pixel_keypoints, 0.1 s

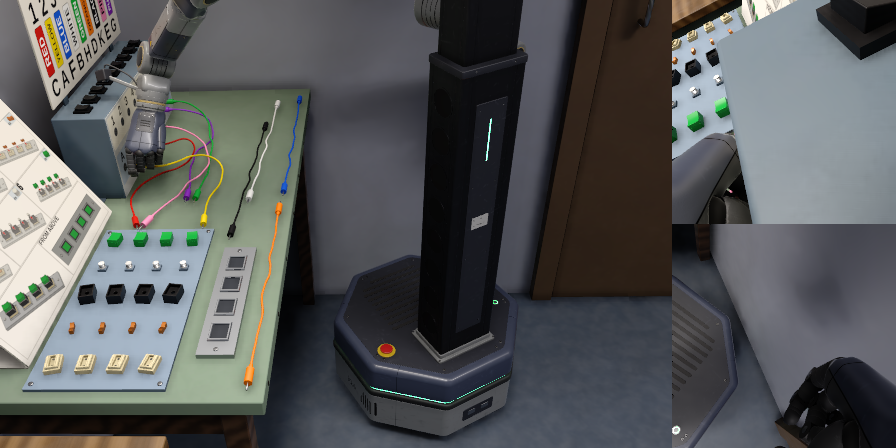R 419 -227 1723, 27 95 14, -39 -2 92, 9, tips 18 30 107, 18 65 108, 6 43 74, -10 40 66, -21 39 60. L -423 -113 1391, -20 71 68, -1 -69 72, 1, tips 17 -35 106, 18 -56 108, 6 -45 62, -10 -43 55, -22 -42 51. Base. Camera 1531, -4 -81 -58

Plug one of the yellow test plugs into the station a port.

R645305500660370498652372502t500499500i500500500m500500500r500500500l500500500 L300352500302416499301422502t504477485i505522484m500500501r500500501l501501501 B500500500
